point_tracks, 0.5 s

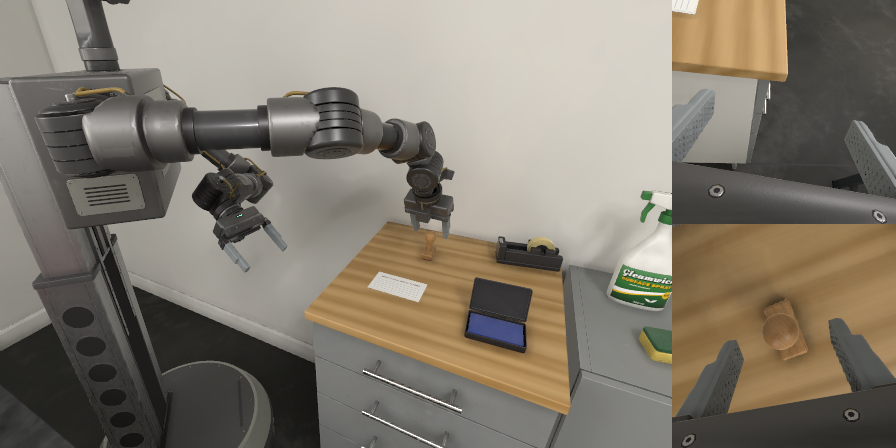R 254 15 938, 26 66 71, 82 24 -52, 70. L -167 73 816, 66 72 -21, -61 34 -72, 106. Camera 516, -2 -90 -44
0: (426.8, 196.9, 0.852)
1: (414.1, 224.6, 0.961)
2: (446.5, 233.0, 0.914)
10: (232.5, 217.0, 0.841)
11: (241.8, 265.8, 0.771)
12: (282.5, 243.7, 0.861)

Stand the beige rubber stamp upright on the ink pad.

0: (426.3, 207.2, 0.881)
1: (414.1, 232.9, 0.990)
2: (445.5, 241.4, 0.943)
10: (232.6, 217.0, 0.841)
11: (241.8, 265.8, 0.771)
12: (282.5, 243.7, 0.861)
